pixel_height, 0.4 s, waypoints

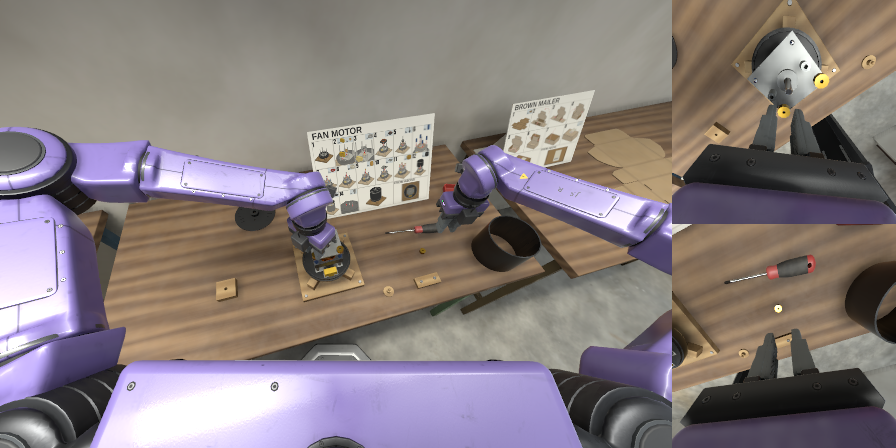R 300 543 340, 1 100 0, 100 -1 8, 23. L -53 525 260, 0 100 0, 79 0 -61, 23. Base. Head 0 57. Camera 713, 0 84 54, 100 0 0

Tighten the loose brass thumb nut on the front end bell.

R445225171500500499500 L314249189500375500500 B500500500 E500499
